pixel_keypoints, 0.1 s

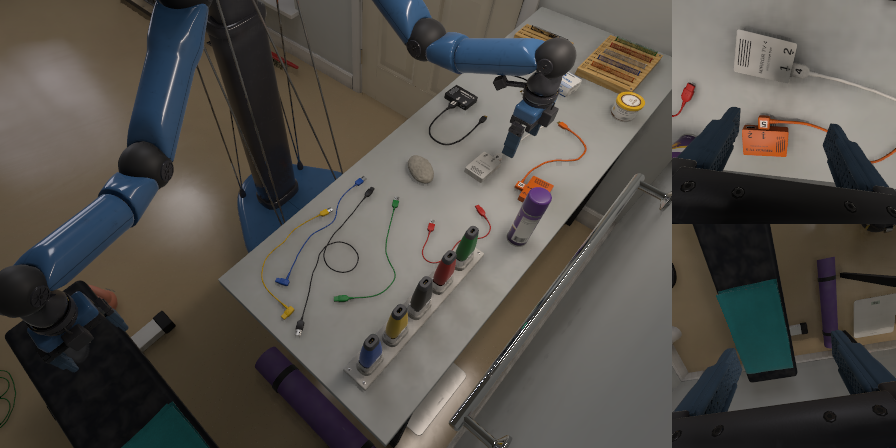R -445 221 823, 4 56 83, 69 -62 38, 94. L 439 -199 1055, 5 56 83, 71 -60 36, 87. Camera 900, -4 -56 -83

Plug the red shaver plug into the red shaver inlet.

R225639500 L690335490684383483664406497
